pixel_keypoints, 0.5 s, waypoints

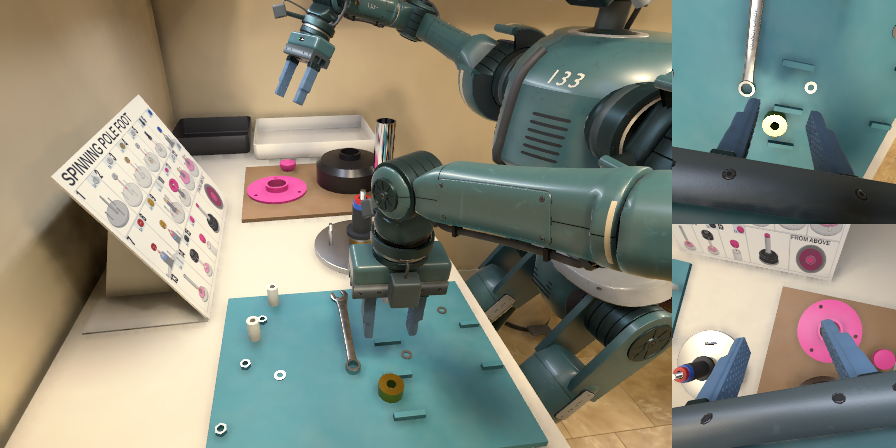R -96 -273 859, -42 88 20, -56 -43 71, 71. L 71 132 535, -2 82 57, 100 -3 8, 47. Base. Camera 477, 0 -86 -52

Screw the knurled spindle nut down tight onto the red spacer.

R477222500 L564604473582715456529712468
